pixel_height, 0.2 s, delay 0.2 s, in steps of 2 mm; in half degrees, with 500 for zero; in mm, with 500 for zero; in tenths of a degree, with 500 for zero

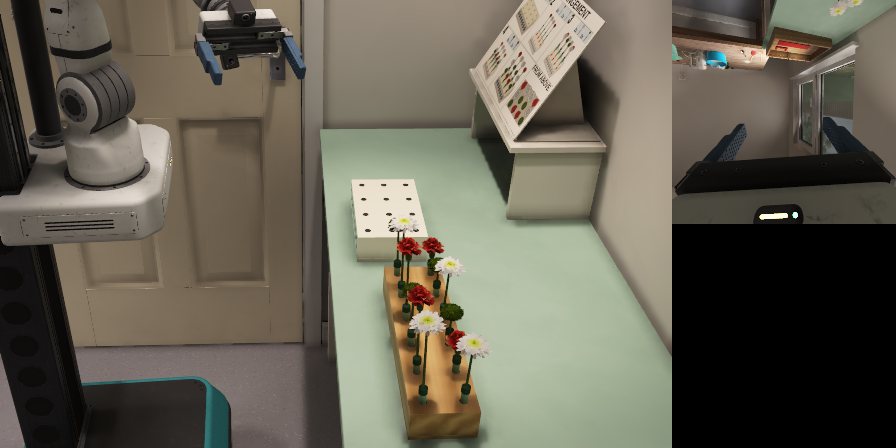R -100 411 1053, 36 28 -89, 92 7 39, 110. Base. Camera 1750, 1 53 85, 100 -2 0

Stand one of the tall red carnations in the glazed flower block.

R267083661511500491500 B500500500
